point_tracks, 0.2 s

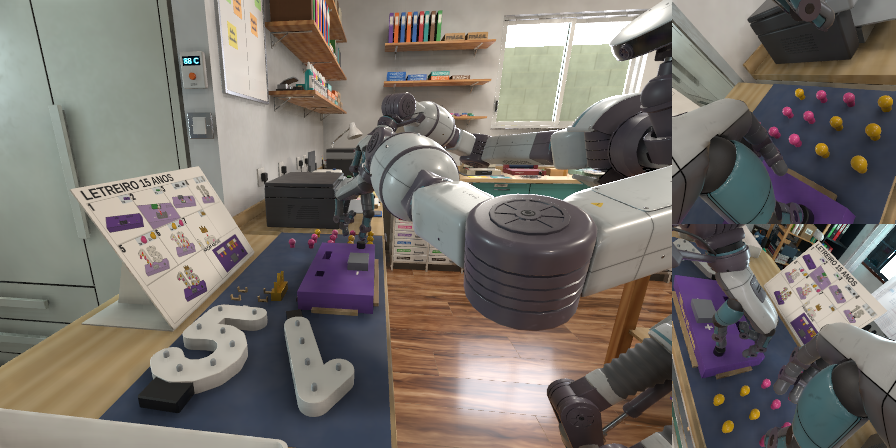R 112 -138 1006, 0 96 27, -84 14 -52, 40, tips 22 28 153, 34 88 155, 9 89 155. L 48 20 882, 0 96 26, 74 18 -65, 21, tips 21 -29 153, 22 -87 155, 9 -55 93. Base. Camera 354, 0 -96 -27
0: (372.2, 139.1, 0.973)
1: (378.2, 178.1, 1.022)
2: (363.2, 179.5, 0.990)
3: (0.022, 0.028, 0.153)
4: (0.034, 0.088, 0.155)
5: (0.009, 0.089, 0.155)
10: (353.1, 186.9, 0.851)
11: (358.4, 231.8, 0.869)
12: (346.8, 229.0, 0.895)
13: (0.021, -0.029, 0.153)
14: (0.022, -0.087, 0.155)
15: (0.009, -0.055, 0.093)
base: (0.000, 0.000, 0.000)

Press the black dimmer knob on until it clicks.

0: (372.3, 139.0, 0.973)
1: (378.3, 178.0, 1.021)
2: (363.3, 179.4, 0.990)
3: (0.022, 0.028, 0.154)
10: (353.1, 186.8, 0.849)
11: (358.4, 231.8, 0.868)
12: (346.6, 228.8, 0.895)
13: (0.021, -0.029, 0.154)
